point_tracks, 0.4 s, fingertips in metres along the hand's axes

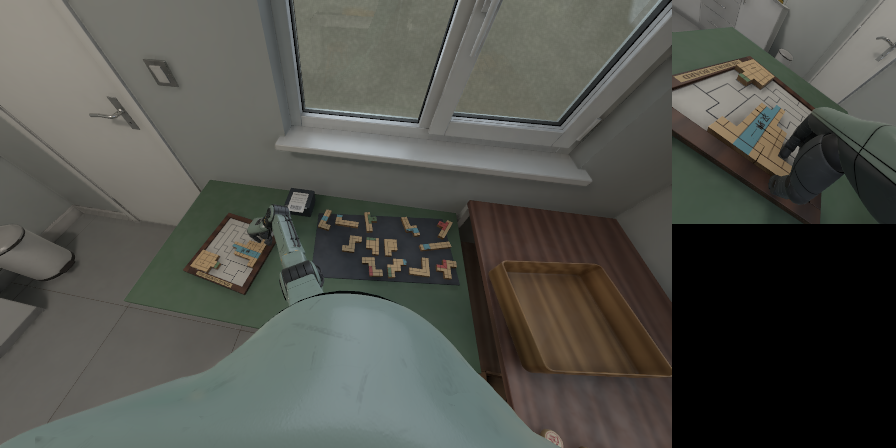R -338 81 1045, 1 58 81, -95 -25 19, 18, tips 20 30 149, 20 82 150, 8 51 87, -13 49 79. Base. Camera 941, 0 -57 -82
0: (254.9, 225.7, 0.948)
1: (266.2, 241.5, 1.042)
2: (259.0, 239.3, 1.049)
3 thumb: (0.020, 0.030, 0.149)
4 index: (0.020, 0.082, 0.150)
5 middle: (0.008, 0.051, 0.087)
6 ring: (-0.013, 0.049, 0.079)
base: (0.000, 0.000, 0.000)

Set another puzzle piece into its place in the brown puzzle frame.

0: (253.2, 222.2, 0.925)
1: (264.9, 238.7, 1.019)
2: (257.5, 236.4, 1.027)
5 middle: (0.008, 0.052, 0.089)
6 ring: (-0.013, 0.048, 0.080)
